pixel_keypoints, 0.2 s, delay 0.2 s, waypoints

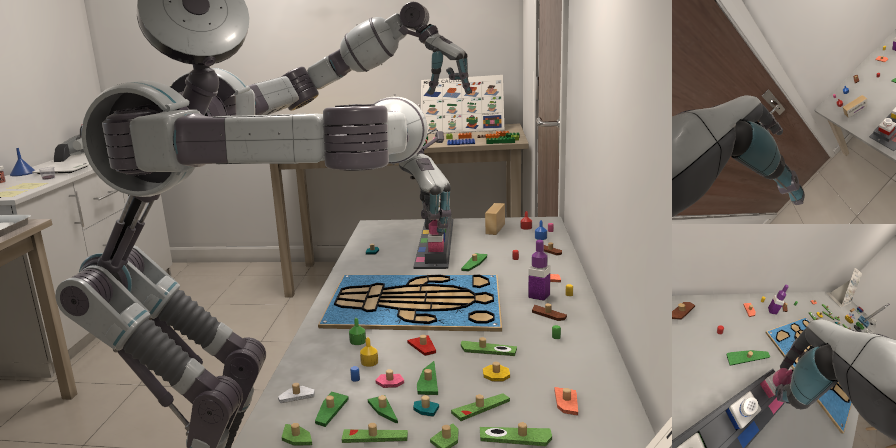R 236 1 1529, 9 95 29, 29 26 -92, 13, tips 17 34 152, 25 81 155, 9 56 78. L 355 -421 1990, 9 95 29, -87 -7 48, 69, tips 22 5 154, 22 -115 157, 9 -54 93. Base. Camera 557, -8 -95 -29

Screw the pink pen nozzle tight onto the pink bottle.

R595414495593484499601492492t503492500i498509500m500499506 L612233497602293495626292498t500489499i499508498m500500500 B500500500
